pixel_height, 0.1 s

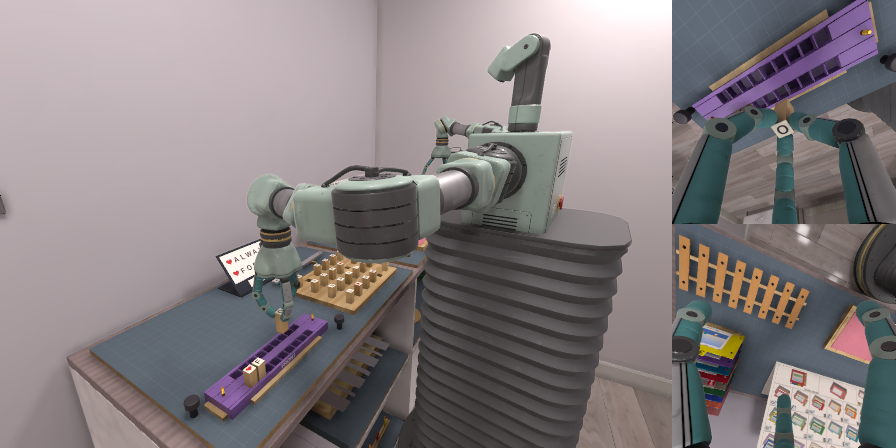R 513 212 1546, 0 100 0, -64 0 -76, 142, tips 0 -82 147, 71 41 147, -71 41 147. L -121 352 565, 0 100 -1, 53 1 85, 15, tips 0 14 146, 15 -7 146, -14 -7 146. Base. Camera 492, -1 28 96, 100 2 0

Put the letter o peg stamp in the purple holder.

R439175280t500500500i500500500m500500500 L265338104498500501485t500497498i491503496m509503496 B500500500
